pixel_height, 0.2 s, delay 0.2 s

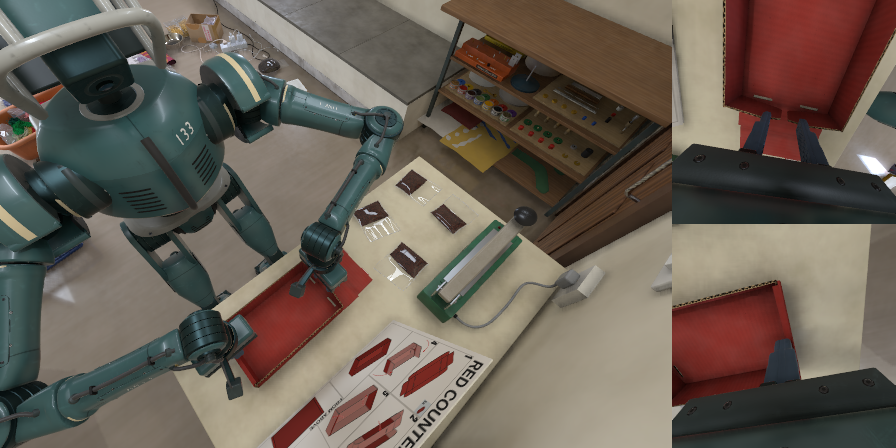R -195 710 83, -1 100 0, -74 -1 -67, 0. L -11 717 248, 2 100 -1, -67 2 75, 37. Base. Camera 779, 2 87 49, 100 -3 0

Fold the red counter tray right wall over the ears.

R237352059501500501501 L324277073501500501502 B500500500
